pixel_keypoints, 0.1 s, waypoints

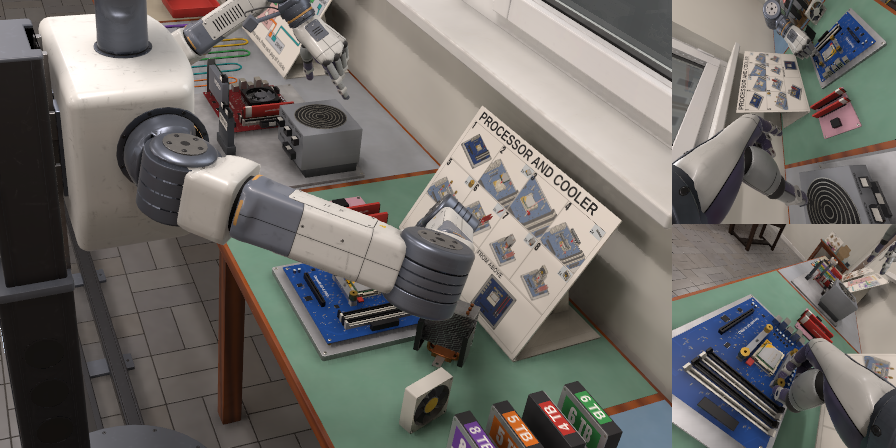R 100 108 1565, -8 82 56, -52 -52 68, 3, tips 15 33 124, 16 58 126, 6 44 67, -10 41 60, -21 40 54. L -18 -287 1785, 17 66 73, -68 -46 57, 65, tips 15 7 124, 15 -101 125, 6 -44 74, -10 -40 66, -21 -39 60. Camera 1008, 8 -82 -56

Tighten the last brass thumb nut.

R562506500557592501552583499t501500500i500501500m500501499r500500500l500500499 L480219500478280499503301501t500500500m500500499r500500500l500500500
